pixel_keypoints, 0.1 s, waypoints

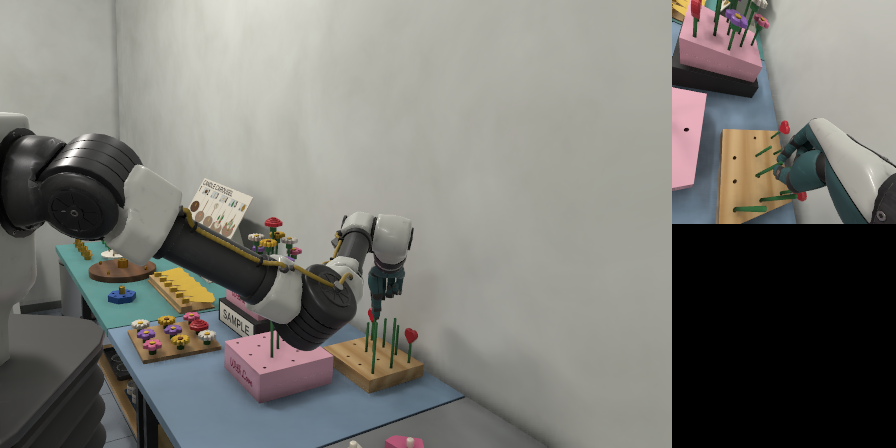R 87 188 1211, -5 97 22, 3 -22 97, 0, tips 15 37 124, 17 55 125, 6 44 69, -10 41 61, -22 40 55. Base. Camera 587, 5 -97 -22

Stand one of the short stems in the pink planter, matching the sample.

R533540498529623495529617501t500503499i500497499m500500500r500500501l501500500 B500500500
